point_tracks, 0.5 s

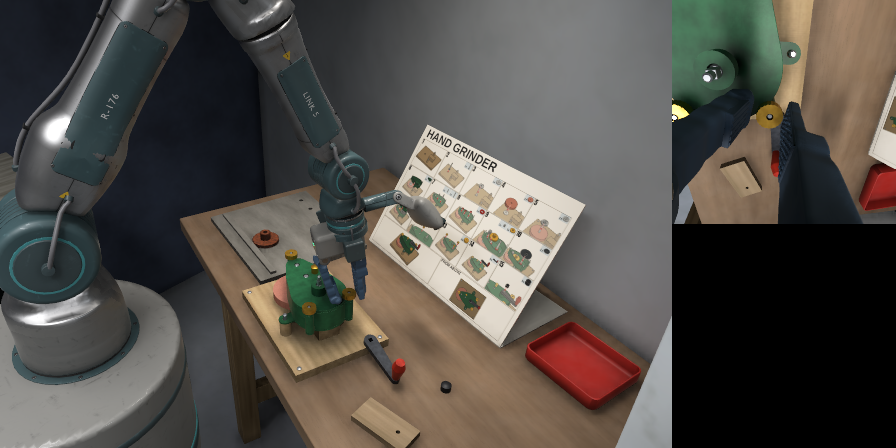R 36 119 1020, 13 82 56, 96 -25 14, 31. Base. Camera 759, 1 -84 -54
0: (347.1, 235.5, 0.953)
1: (341.8, 293.0, 1.017)
2: (368.5, 285.4, 1.024)
base: (0.000, 0.000, 0.000)

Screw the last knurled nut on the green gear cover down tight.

0: (348.8, 236.3, 0.950)
1: (346.0, 295.6, 1.010)
2: (354.5, 276.3, 1.046)
